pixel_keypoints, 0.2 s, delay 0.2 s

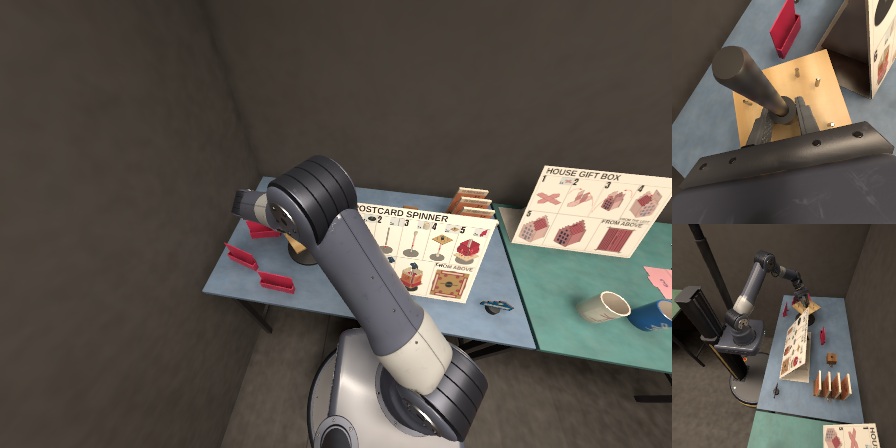R -102 -14 768, 54 15 83, 57 65 -50, 33. Base. Head 10 53. Camera 772, 0 -60 -80

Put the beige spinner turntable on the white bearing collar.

R446502577469507557472513579 B500500500
